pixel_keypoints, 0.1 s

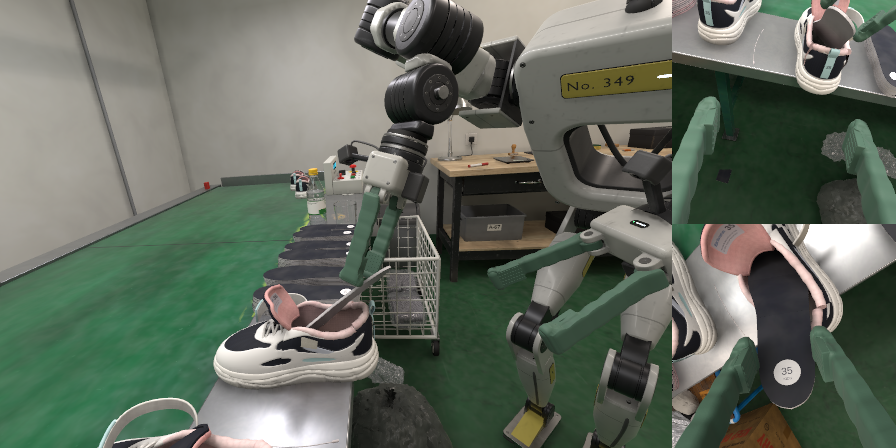R 38 67 442, -30 95 11, 49 5 87, 47. L 224 93 366, -82 53 22, 5 -32 95, 108. Camera 363, -8 -95 -32

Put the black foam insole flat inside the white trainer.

R550466503513586521526576503 L789538501
